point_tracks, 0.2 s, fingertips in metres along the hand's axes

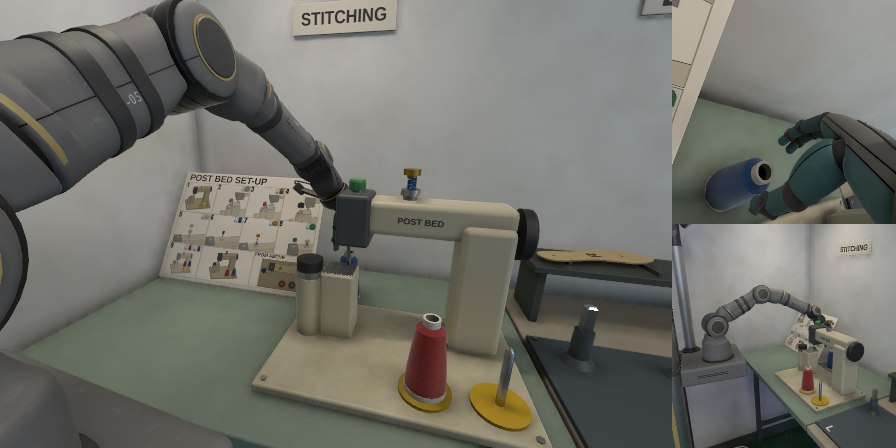R 32 44 707, -2 96 27, 82 -13 55, 61, tips 13 3 105, 20 76 106, 5 76 105. Base. Camera 367, 2 -96 -27
0: (350.6, 190.4, 0.675)
1: (334.4, 244.9, 0.685)
2: (362.3, 239.1, 0.729)
3 thumb: (0.013, 0.003, 0.105)
4 index: (0.020, 0.076, 0.106)
5 middle: (0.005, 0.076, 0.105)
base: (0.000, 0.000, 0.000)

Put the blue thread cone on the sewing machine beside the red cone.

0: (350.3, 191.8, 0.676)
1: (334.1, 246.3, 0.686)
2: (362.0, 240.3, 0.730)
3 thumb: (0.013, 0.002, 0.105)
